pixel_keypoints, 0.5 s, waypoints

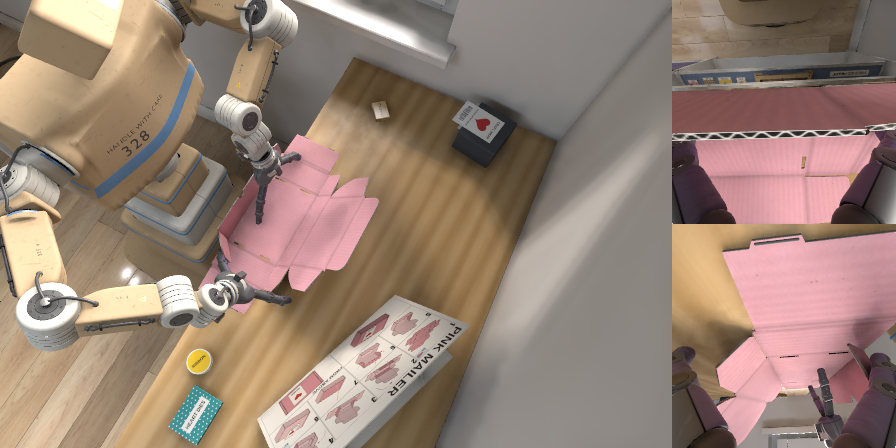R -193 121 1168, 26 -16 95, -82 -55 13, 126, tips 0 -100 127, 0 101 130. L -145 -87 1269, 17 44 88, 46 -82 33, 126, tips 0 102 126, 0 -102 128. Base. Camera 1152, 1 -36 -93

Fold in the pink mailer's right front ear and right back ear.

R396591501443587502392543499t500521513i500464518 L431414505458418504431484505t500495503i500507505 B500500500
